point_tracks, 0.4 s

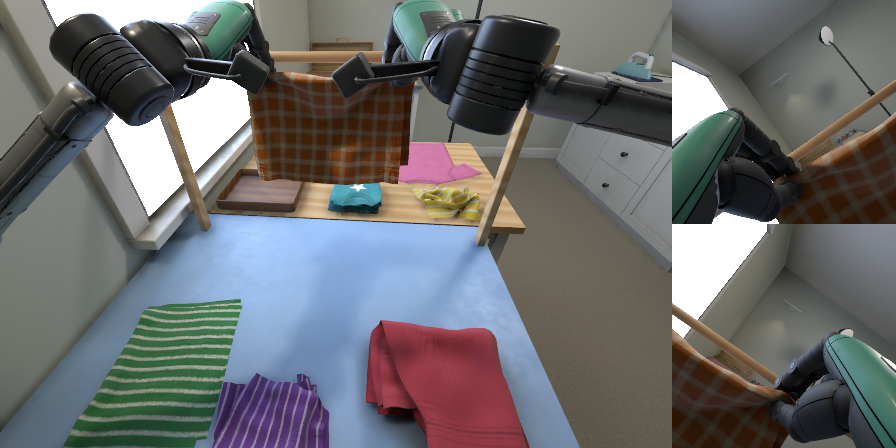R 78 -208 408, -8 0 100, -8 -100 -1, 0, tips 15 40 123, 21 53 126, 5 51 125, -12 48 120, -27 58 109. L -101 -219 423, 22 1 97, -16 99 2, 0, tips 15 -34 125, 22 -48 125, 4 -48 126, -12 -47 121, -27 -56 109. Base. Head 6 29. Camera 1285, -1 -80 -60
0: (425.4, 7.8, 0.288)
1: (392.4, 78.3, 0.408)
2: (391.3, 63.7, 0.408)
3: (0.015, 0.040, 0.123)
4: (0.021, 0.053, 0.126)
5: (0.005, 0.051, 0.125)
6: (-0.012, 0.048, 0.120)
7: (-0.027, 0.058, 0.109)
10: (210.8, 8.6, 0.306)
11: (263.0, 76.0, 0.423)
12: (265.1, 62.0, 0.423)
13: (0.015, -0.034, 0.125)
14: (0.022, -0.048, 0.125)
15: (0.004, -0.048, 0.126)
16: (-0.012, -0.047, 0.121)
17: (-0.027, -0.056, 0.109)
base: (0.000, 0.000, 0.000)
head: (0.100, 0.498)

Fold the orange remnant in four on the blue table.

3: (0.017, 0.054, 0.118)
4: (0.020, 0.042, 0.122)
5: (0.005, 0.048, 0.123)
10: (210.7, 8.7, 0.306)
11: (262.9, 76.0, 0.423)
12: (265.1, 62.0, 0.423)
13: (0.015, -0.044, 0.122)
14: (0.021, -0.044, 0.123)
15: (0.004, -0.045, 0.125)
16: (-0.013, -0.046, 0.120)
